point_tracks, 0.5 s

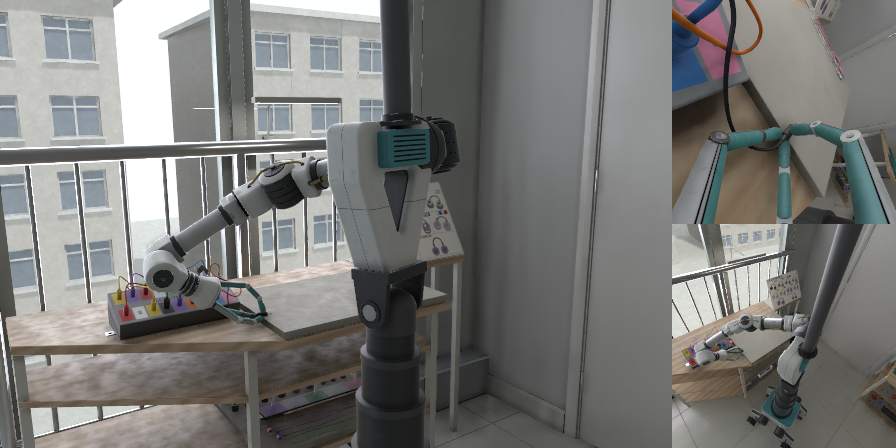R -204 242 1485, 71 45 54, 69 -31 -65, 9, tips 0 -8 199, 15 8 199, -6 4 199. Base. Camera 533, -1 -98 -18
0: (219.8, 297.8, 1.420)
1: (254.1, 316.0, 1.494)
2: (260.7, 313.8, 1.476)
3: (0.000, -0.008, 0.199)
4: (0.015, 0.008, 0.199)
5: (-0.006, 0.004, 0.199)
base: (0.000, 0.000, 0.000)

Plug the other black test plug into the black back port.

0: (219.3, 287.7, 1.417)
1: (253.7, 307.3, 1.488)
2: (258.4, 305.9, 1.475)
3: (0.000, 0.004, 0.194)
4: (-0.002, -0.001, 0.193)
5: (0.009, -0.005, 0.192)
